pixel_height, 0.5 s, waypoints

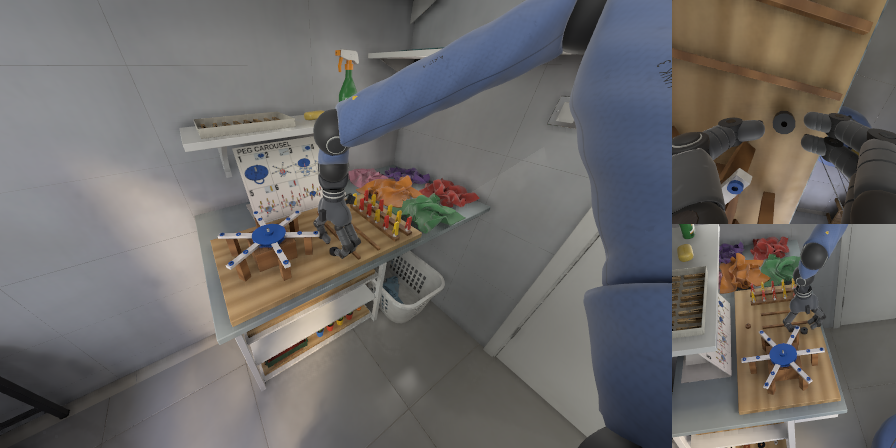R -6 467 535, 0 100 0, 68 0 -74, 44, tips 0 -34 159, 15 32 161, -15 32 160. Base. Head -10 35. Camera 516, 0 58 82, 100 0 0

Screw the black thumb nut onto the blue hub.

R333251025t500500500i500500500m500500500 B500500500 E501500
